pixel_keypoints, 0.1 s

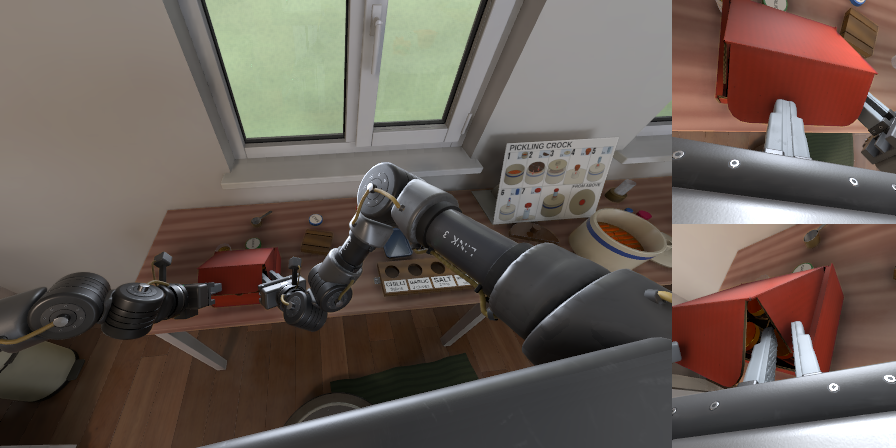R -191 148 713, -60 -20 77, 80 -16 58, 18. L -305 162 643, 21 6 98, 97 -10 -20, 0. Base. Camera 763, 0 -64 -77

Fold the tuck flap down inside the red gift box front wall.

R451603499427580503437575496 L341609502384593501375594503 B500500500
